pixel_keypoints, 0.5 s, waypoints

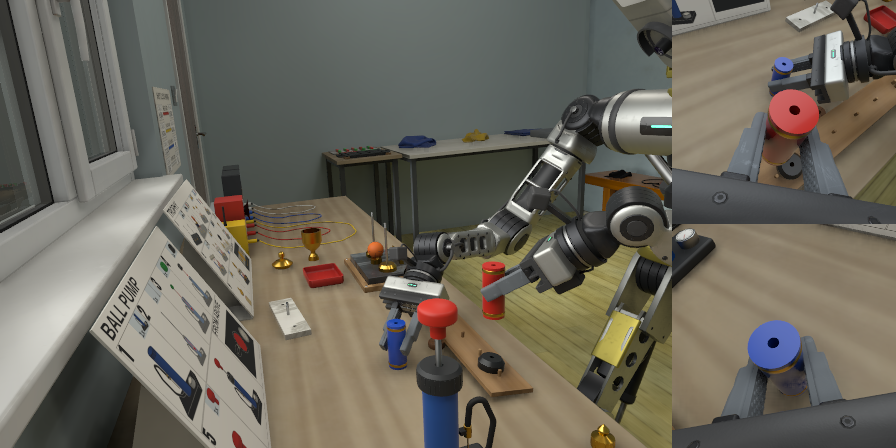R 102 206 850, -41 76 -50, -83 -8 55, 29. L 235 94 735, -63 49 60, 55 -25 79, 29. Base. Camera 463, -8 -96 -25

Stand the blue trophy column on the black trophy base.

R580565491562652500552649481 L731537500661587495653600505
